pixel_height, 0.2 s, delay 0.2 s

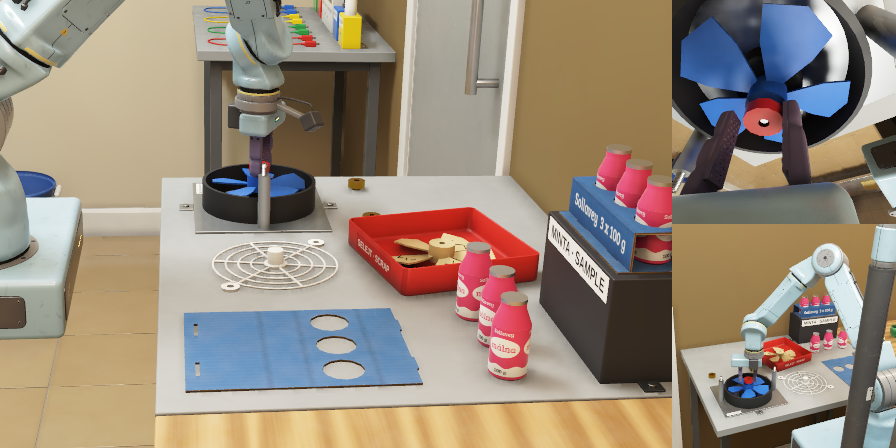R -101 500 1626, 0 100 0, -24 0 -97, 39. Base. Camera 572, 1 34 94, 100 -4 0

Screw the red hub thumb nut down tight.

R251163072499594500487 B500500500
